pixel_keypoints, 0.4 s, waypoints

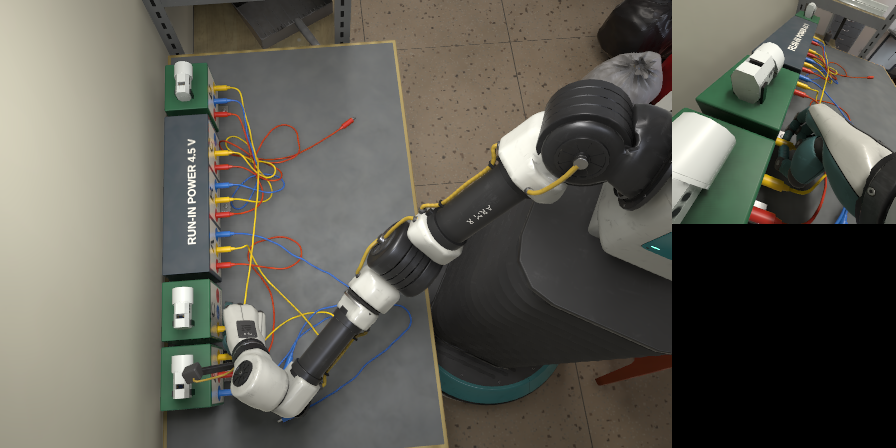R -217 209 1043, -37 28 88, -5 -96 29, 0, tips 17 37 105, 18 57 108, 6 45 62, -10 44 56, -22 42 50. Base. Camera 1094, 0 -29 -96

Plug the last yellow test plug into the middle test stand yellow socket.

R396651495383671494383651496t504523484i506476482m500500500r500500500l500500500 B500500500
